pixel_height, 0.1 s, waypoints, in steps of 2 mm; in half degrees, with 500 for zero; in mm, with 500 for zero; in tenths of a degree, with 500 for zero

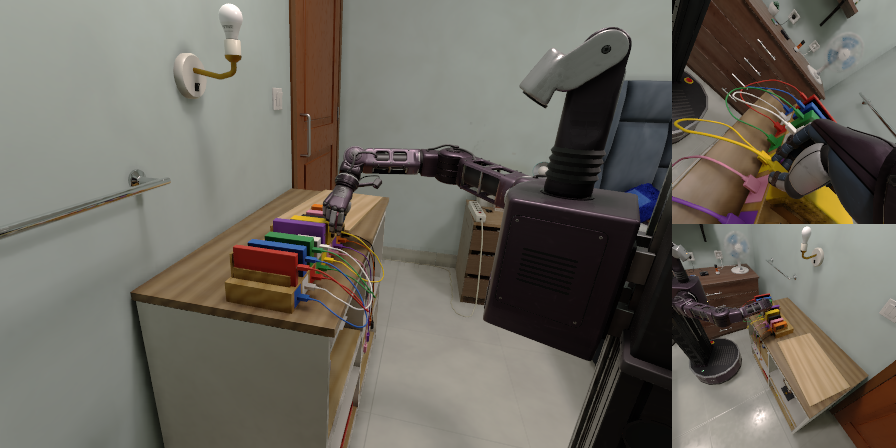R 12 339 879, -14 99 0, -33 -5 -94, 8, tips 13 27 104, 20 47 106, 5 47 105, -9 36 47, -19 35 42. Base. Camera 1214, 1 34 94, 100 -3 0

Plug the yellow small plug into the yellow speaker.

R336229437500500500492t502518494i498490496m501494497r500500500l500500500 B500500500
